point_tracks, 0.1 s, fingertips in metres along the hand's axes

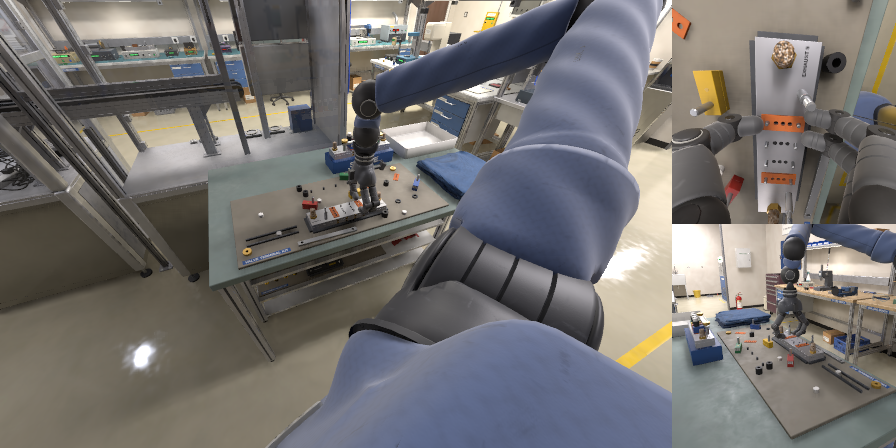R 90 -72 845, 1 72 70, 38 64 -67, 46, tips 0 -36 161, 15 33 161, -15 33 160. Base. Head -48 44. Camera 585, 0 -72 -70
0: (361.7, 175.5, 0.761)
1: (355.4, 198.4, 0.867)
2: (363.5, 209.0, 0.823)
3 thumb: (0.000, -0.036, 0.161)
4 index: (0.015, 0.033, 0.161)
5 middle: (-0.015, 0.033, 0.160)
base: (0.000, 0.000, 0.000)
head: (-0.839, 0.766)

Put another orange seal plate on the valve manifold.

0: (361.7, 175.5, 0.761)
1: (355.4, 198.5, 0.867)
2: (363.4, 208.8, 0.823)
3 thumb: (0.000, -0.037, 0.161)
4 index: (0.015, 0.032, 0.161)
5 middle: (-0.015, 0.032, 0.160)
head: (-0.838, 0.766)
